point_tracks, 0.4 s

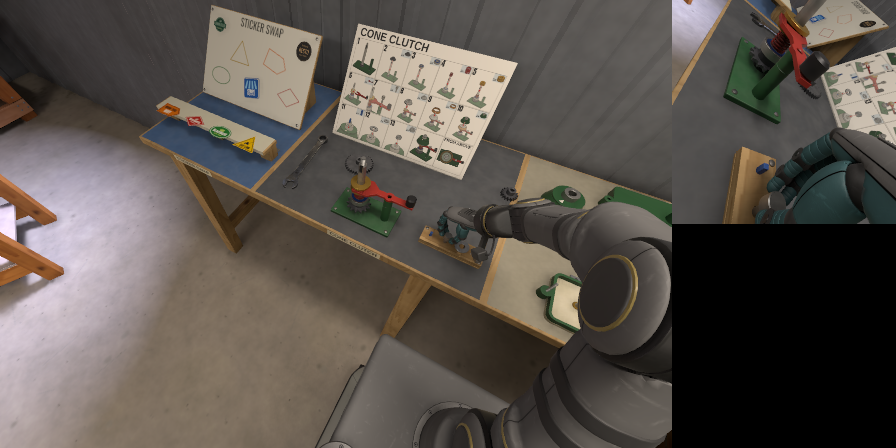R 261 27 694, 0 55 83, -49 -73 48, 14, tips 13 24 105, 18 51 105, 4 50 106. Base. Camera 1459, 0 -55 -83
0: (465.8, 203.2, 0.594)
1: (451.7, 239.9, 0.686)
2: (441.9, 229.1, 0.702)
3: (0.013, 0.024, 0.105)
4: (0.018, 0.051, 0.105)
5: (0.004, 0.050, 0.106)
base: (0.000, 0.000, 0.000)

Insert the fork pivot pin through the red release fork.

0: (465.8, 203.2, 0.594)
1: (449.6, 237.7, 0.689)
2: (443.9, 231.3, 0.699)
3: (0.014, 0.039, 0.101)
4: (0.017, 0.044, 0.104)
5: (0.004, 0.045, 0.104)
